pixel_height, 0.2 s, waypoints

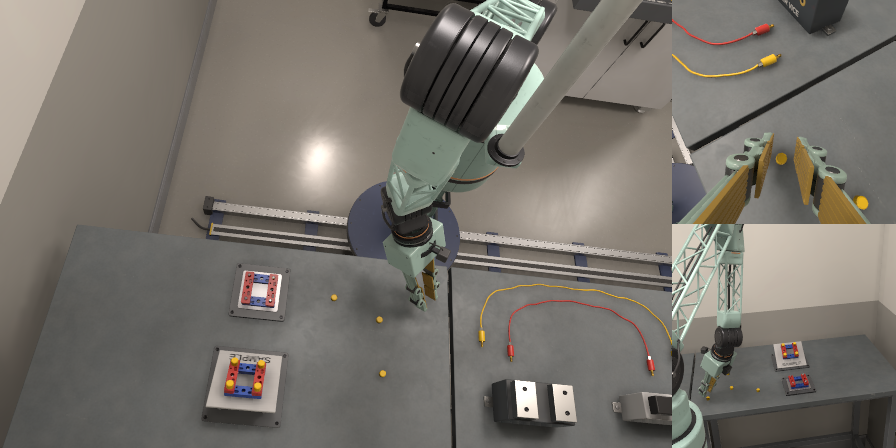R 365 1171 358, 35 87 -34, -70 0 -71, 30. Base. Camera 1226, 11 90 42, 99 -12 0

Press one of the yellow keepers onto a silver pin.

R425295054500500500500 B501500500
